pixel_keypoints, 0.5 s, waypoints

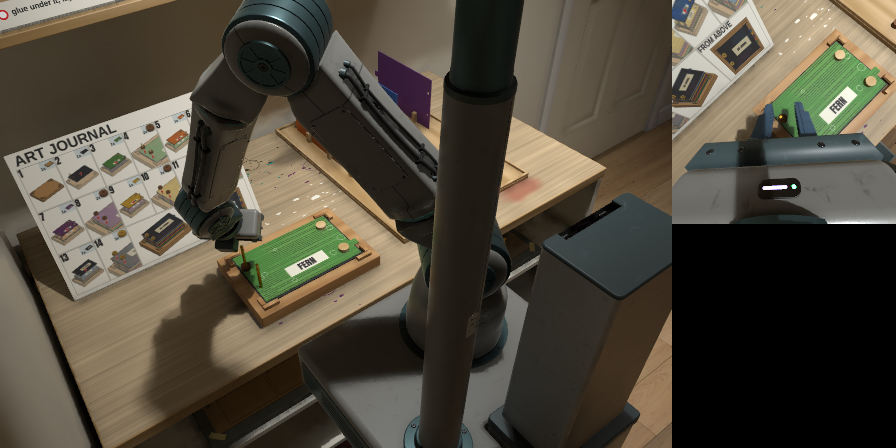R -174 22 1116, 11 21 97, 99 3 -12, 30. Base. Camera 863, -5 -75 -66

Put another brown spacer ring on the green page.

R477439590487466580511478566 B500500500
